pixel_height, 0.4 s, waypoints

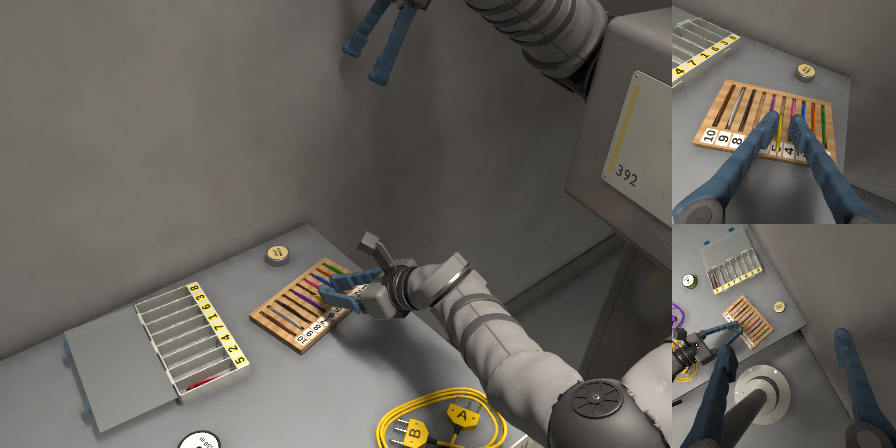R 49 408 972, -47 87 -18, -28 5 96, 124. L -5 712 748, -65 53 55, 62 -6 78, 14. Camera 766, 0 61 79, 100 0 0

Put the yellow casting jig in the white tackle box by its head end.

R364061358 L337292053496504503500
